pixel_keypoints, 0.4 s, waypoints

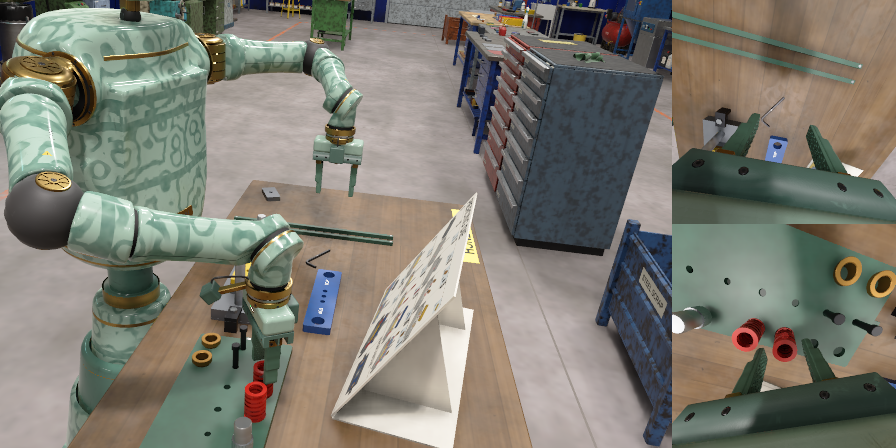R -112 220 921, -10 91 41, -40 -41 82, 49. L -3 -82 1381, -8 91 40, 99 12 -6, 66. Base. Camera 663, 9 -91 -42

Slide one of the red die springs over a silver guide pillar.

R431623508435739508422698507 L502373500 B500500500
